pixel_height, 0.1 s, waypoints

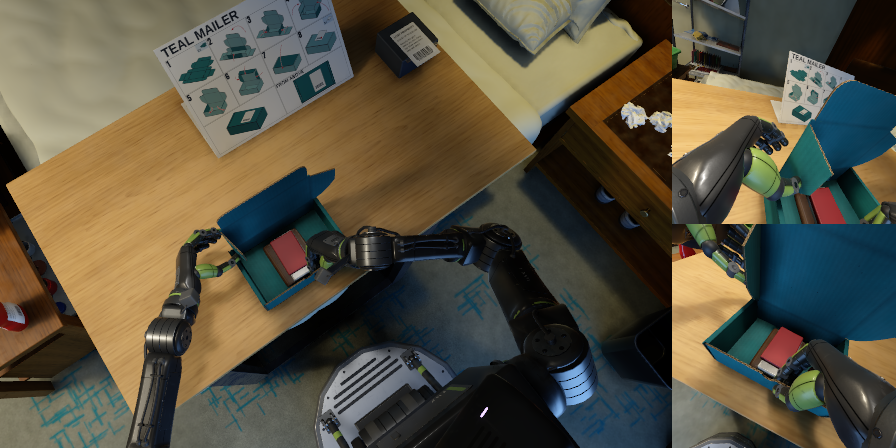R -38 1068 234, -18 92 -34, -62 16 77, 0, tips 16 37 124, 22 49 125, 5 50 124, -13 49 122, -27 49 110. L -228 989 267, 65 54 54, 61 6 -79, 49, tips 16 -13 125, 21 -78 125, 4 -78 125, -13 -78 121, -27 -80 109. Base. Camera 1125, 0 95 30, 100 -1 0

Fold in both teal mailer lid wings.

R316270049500500498500t502530487i497487494m500498499r501496498l500500500 L221250129499498499501t501500500i500500500m500500500r500500500l500501500 B500500500
